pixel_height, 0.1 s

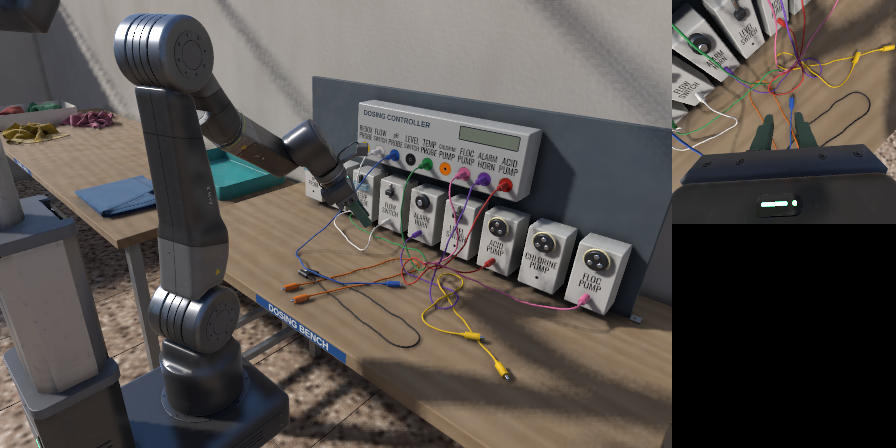R 72 429 945, 58 81 10, 9 5 -99, 30. Base. Camera 615, 1 43 90, 100 -1 0

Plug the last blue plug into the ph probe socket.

R365243133498515503500
